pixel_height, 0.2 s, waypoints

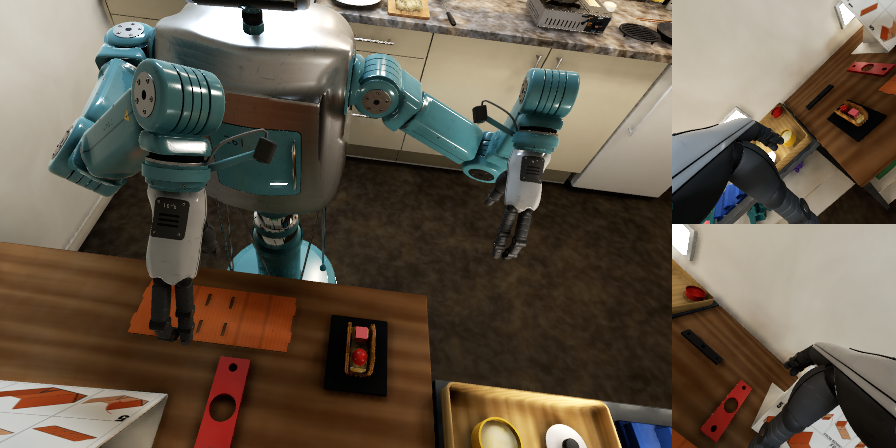R -135 421 225, 0 100 0, -11 0 -99, 96, tips 15 -12 123, 21 106 124, 4 103 125. L 319 486 408, 0 100 0, 11 0 99, 96, tips 15 12 123, 21 -106 124, 4 -106 125. Base. Camera 747, 6 78 63, 100 -8 0

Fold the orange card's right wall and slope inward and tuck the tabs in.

R197289326500500500479i495500500m501446468 L494224261 B500500500
